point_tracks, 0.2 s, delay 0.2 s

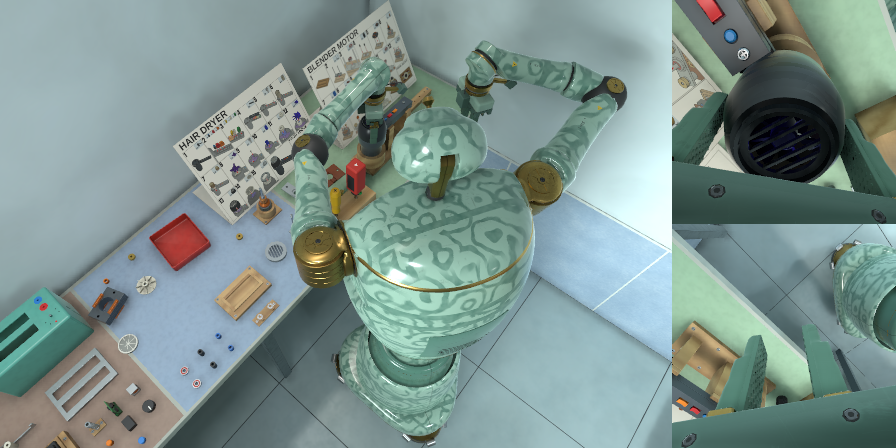R 365 -286 1289, 4 50 87, 32 82 -48, 30. L 109 -292 1407, 3 51 86, 6 86 -51, 87. Base. Camera 2029, -4 -50 -86
0: (476.0, 87.5, 1.185)
1: (462.3, 113.6, 1.301)
2: (470.5, 126.5, 1.277)
10: (372.2, 97.3, 1.304)
11: (372.5, 140.2, 1.380)
12: (369.1, 113.5, 1.435)
base: (0.000, 0.000, 0.000)

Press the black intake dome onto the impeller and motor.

10: (372.3, 97.7, 1.305)
11: (372.9, 142.2, 1.378)
12: (369.1, 112.3, 1.439)
